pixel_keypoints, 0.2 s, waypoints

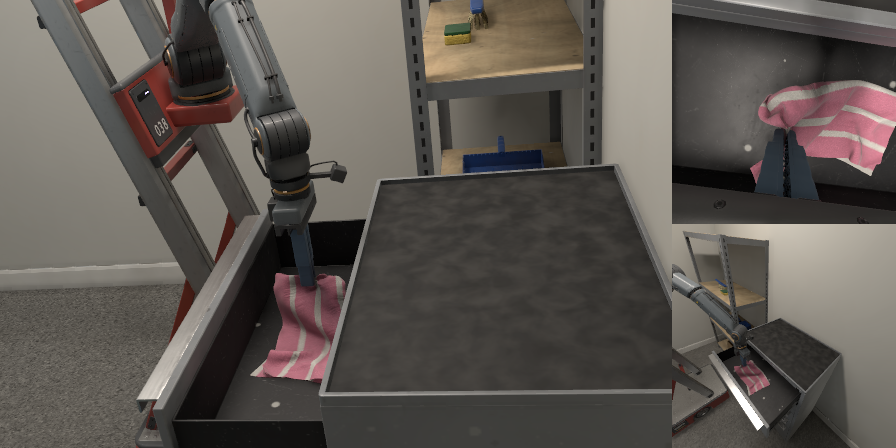R -51 97 1413, 14 89 43, -16 44 -88, 3. Camera 1570, -14 -89 -43

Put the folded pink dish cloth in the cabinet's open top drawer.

R467489529477570527476578530
